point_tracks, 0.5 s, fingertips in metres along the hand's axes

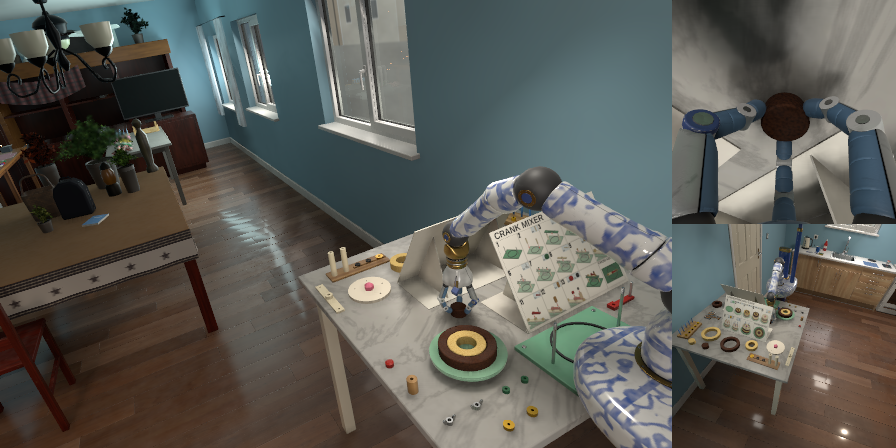R 378 253 1355, 15 90 41, -67 -21 71, 43, tips 0 -28 146, 26 15 146, -26 15 146. Base. Camera 876, -16 -90 -41
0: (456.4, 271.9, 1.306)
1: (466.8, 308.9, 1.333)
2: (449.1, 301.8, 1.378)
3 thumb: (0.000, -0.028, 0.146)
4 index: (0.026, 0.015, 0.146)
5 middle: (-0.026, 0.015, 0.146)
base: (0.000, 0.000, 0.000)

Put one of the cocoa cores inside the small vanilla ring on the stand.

0: (456.8, 262.2, 1.243)
1: (465.3, 300.2, 1.276)
2: (451.5, 294.9, 1.309)
3 thumb: (0.000, -0.020, 0.143)
4 index: (0.016, 0.009, 0.142)
5 middle: (-0.016, 0.009, 0.142)
